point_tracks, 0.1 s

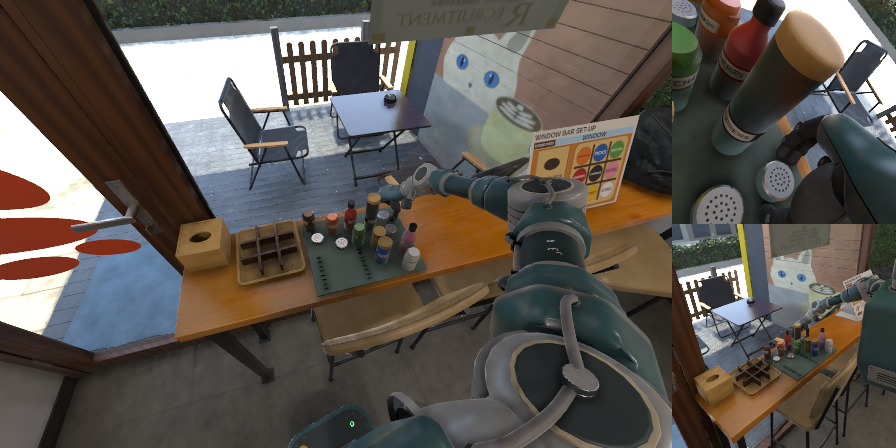R 167 -35 876, 0 65 76, -82 -44 37, 49, tips 15 14 124, 23 79 125, 6 79 125, -10 40 66, -22 40 59. Base. Head -25 50. Camera 1615, 0 -64 -77
0: (388.5, 187.1, 0.785)
1: (391.7, 217.4, 0.864)
2: (374.1, 208.9, 0.889)
3: (0.015, 0.014, 0.124)
4: (0.023, 0.079, 0.125)
5: (0.006, 0.079, 0.125)
6: (-0.010, 0.040, 0.066)
7: (-0.022, 0.040, 0.059)
base: (0.000, 0.000, 0.000)
head: (-0.433, 0.871)

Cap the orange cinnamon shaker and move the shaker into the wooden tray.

0: (388.5, 187.1, 0.785)
1: (389.4, 216.3, 0.867)
2: (376.3, 210.0, 0.886)
3: (0.015, 0.023, 0.124)
4: (0.024, 0.071, 0.125)
5: (0.006, 0.072, 0.125)
